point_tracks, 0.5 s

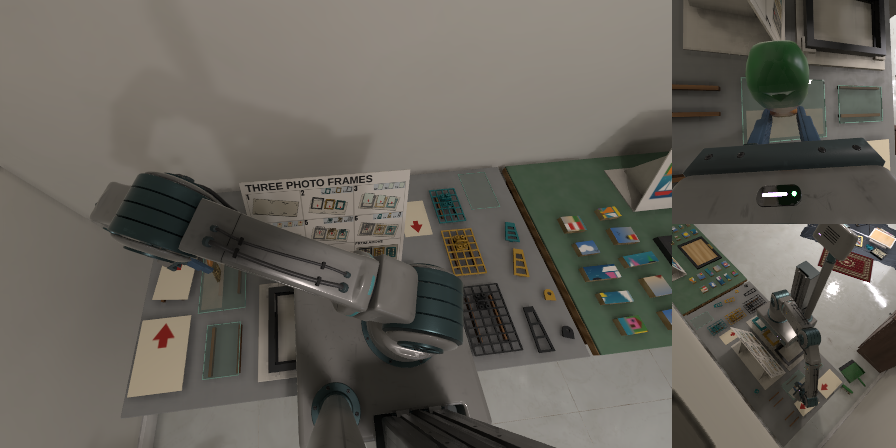R -347 105 753, 50 53 69, 16 72 -68, 35. Base. Head -6 62. Camera 797, 0 -47 -88
0: (167.5, 240.1, 0.671)
1: (209.2, 253.7, 0.771)
2: (206.2, 270.0, 0.734)
base: (0.000, 0.000, 0.000)
head: (-0.103, 1.083)

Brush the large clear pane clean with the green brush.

0: (165.6, 256.8, 0.653)
1: (208.2, 269.7, 0.750)
2: (205.7, 284.1, 0.721)
